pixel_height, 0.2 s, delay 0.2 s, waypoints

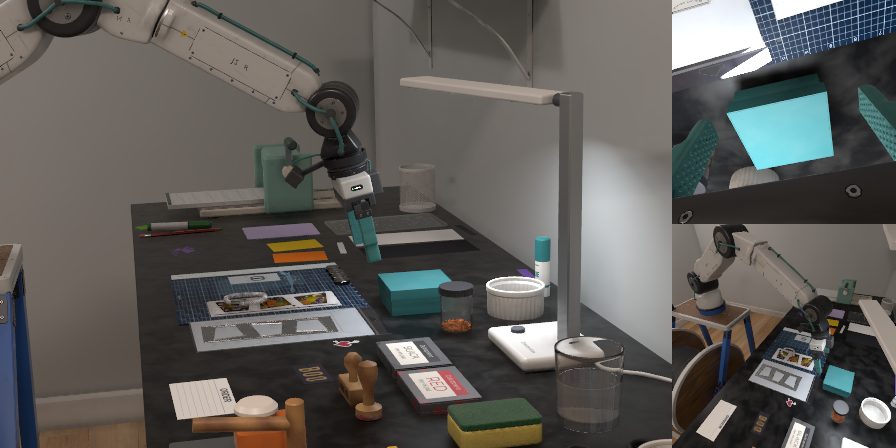R 34 417 1726, 20 98 4, -16 -1 99, 110. Camera 519, -1 22 98, 100 3 0

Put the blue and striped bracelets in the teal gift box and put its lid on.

R333232122500500500500
